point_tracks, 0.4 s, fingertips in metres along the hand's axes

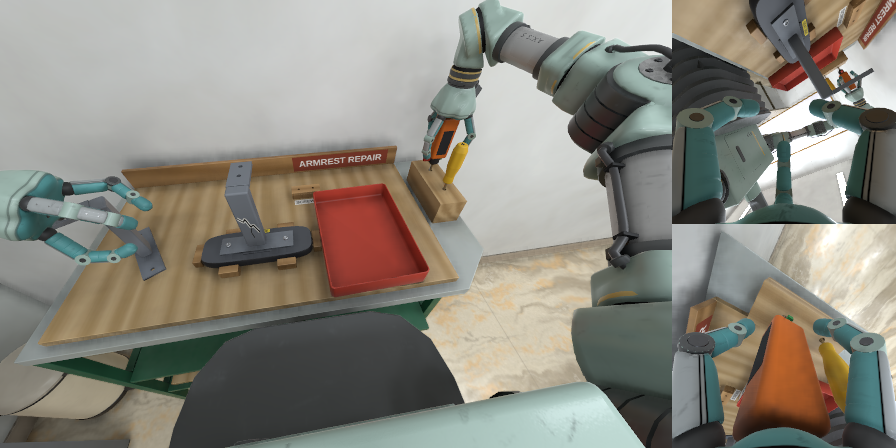R 265 -199 610, 0 66 75, 19 74 -65, 74, tips 0 -45 147, 39 23 147, -39 23 147. L -300 3 350, 84 25 48, -11 -79 61, 62, tips 0 39 141, 34 -19 141, -34 -19 141. Base. Head -8 48. Camera 1316, 0 -67 -75
0: (454.8, 97.3, 0.520)
1: (428.9, 137.3, 0.641)
2: (446.0, 156.4, 0.579)
3 thumb: (0.000, -0.045, 0.147)
4 index: (0.039, 0.023, 0.147)
5 middle: (-0.039, 0.023, 0.147)
10: (13.4, 201.1, 0.292)
11: (144.5, 204.7, 0.375)
12: (122.1, 248.5, 0.325)
13 thumb: (0.000, 0.039, 0.141)
14 index: (0.034, -0.019, 0.141)
15 middle: (-0.034, -0.019, 0.141)
base: (0.000, 0.000, 0.000)
head: (-0.146, 0.837)

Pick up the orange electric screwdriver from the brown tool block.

0: (453.6, 101.6, 0.527)
1: (428.1, 140.4, 0.647)
2: (445.0, 159.7, 0.586)
4 index: (0.039, 0.023, 0.146)
5 middle: (-0.039, 0.023, 0.146)
10: (13.4, 201.2, 0.292)
11: (144.5, 204.7, 0.375)
12: (122.1, 248.5, 0.325)
13 thumb: (0.000, 0.040, 0.141)
14 index: (0.034, -0.020, 0.141)
15 middle: (-0.034, -0.020, 0.141)
